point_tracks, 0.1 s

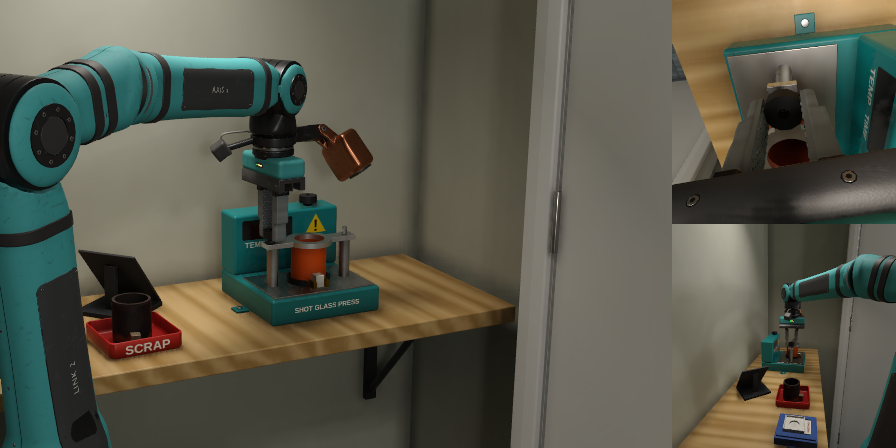R -98 11 1740, -2 97 25, -58 -21 79, 27. Camera 573, 2 -97 -25
0: (272.1, 154.0, 1.711)
1: (279.8, 233.3, 1.722)
2: (263.8, 226.8, 1.759)

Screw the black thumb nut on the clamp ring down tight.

0: (272.3, 154.0, 1.711)
1: (271.6, 233.1, 1.722)
2: (272.0, 227.1, 1.758)
